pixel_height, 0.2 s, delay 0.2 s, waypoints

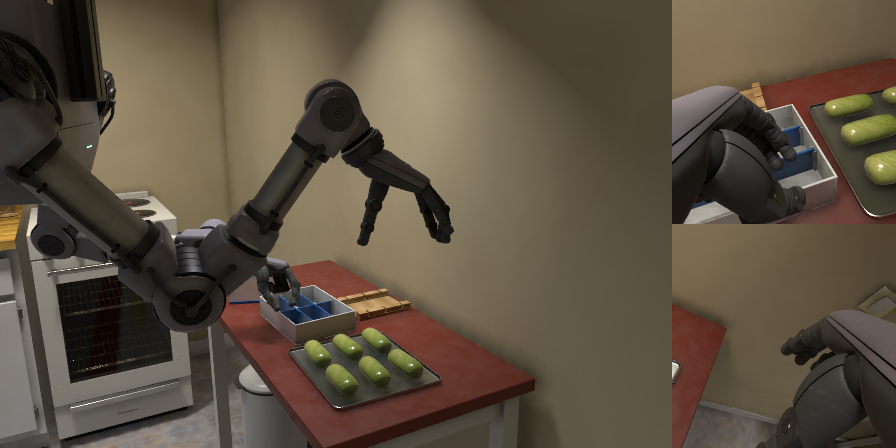R 94 216 822, 1 100 -1, 98 0 19, 96, tips 15 -12 123, 26 105 124, 5 106 125, -16 106 122, -40 102 103. L -129 467 1194, 32 87 -37, -86 11 -49, 24, tips 15 -27 124, 22 -66 125, 5 -66 125, -11 -40 66, -27 -38 59. Base. Camera 553, -1 23 97, 100 2 0

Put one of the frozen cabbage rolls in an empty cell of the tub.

R400234337500500500500 L283302087501500500499t500499500i500500499m500501500r500500499l500500500 B469454501
